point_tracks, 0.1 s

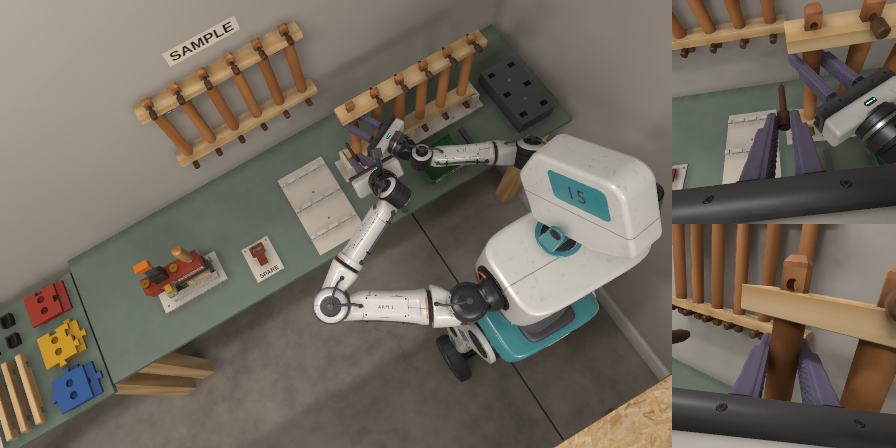R 27 -317 1526, -82 -50 26, 55 -81 20, 31. L 60 -179 1438, -30 -41 86, 86 -50 7, 16. Base. Camera 1631, -12 -32 -94
0: (378.4, 134.2, 1.494)
1: (339.3, 122.4, 1.521)
2: (348.8, 109.2, 1.531)
10: (372.2, 172.9, 1.334)
11: (362.0, 155.6, 1.439)
12: (350.9, 162.1, 1.436)
base: (0.000, 0.000, 0.000)

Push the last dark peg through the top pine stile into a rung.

0: (378.5, 134.2, 1.494)
1: (342.2, 118.6, 1.524)
2: (346.0, 113.3, 1.528)
10: (383.5, 159.0, 1.310)
11: (369.9, 143.8, 1.413)
12: (363.6, 147.4, 1.412)
